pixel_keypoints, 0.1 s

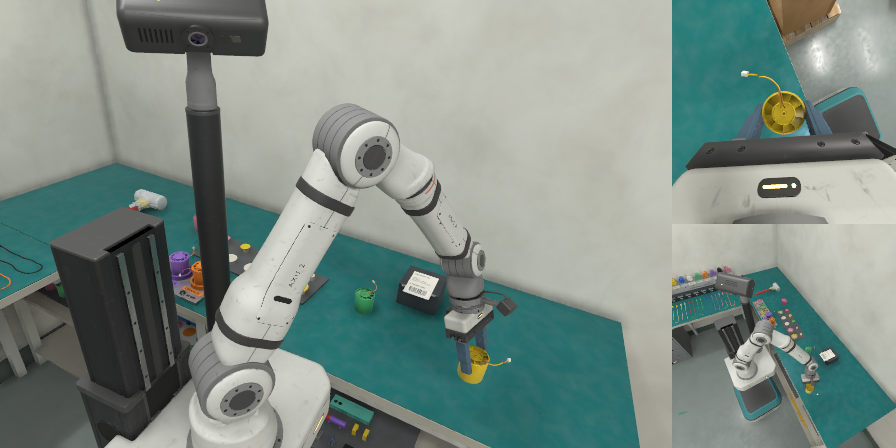R 288 282 873, 18 95 24, -71 30 -63, 55. Base. Camera 807, 7 -87 -48

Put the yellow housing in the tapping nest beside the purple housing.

R630622500644688498628712503 B449499510
